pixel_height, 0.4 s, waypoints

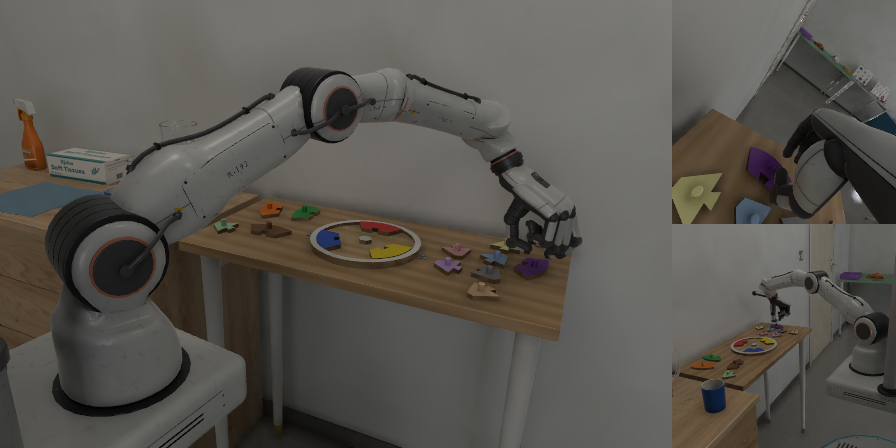R 420 433 989, -1 100 -1, 84 0 -54, 10, tips 24 44 155, 25 89 157, 9 62 105, -14 57 94, -30 56 85. Base. Camera 469, 1 35 94, 100 -2 0

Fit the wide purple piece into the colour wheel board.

R535258030500496500499t500500500i500500500m500500500r500500500l500500500
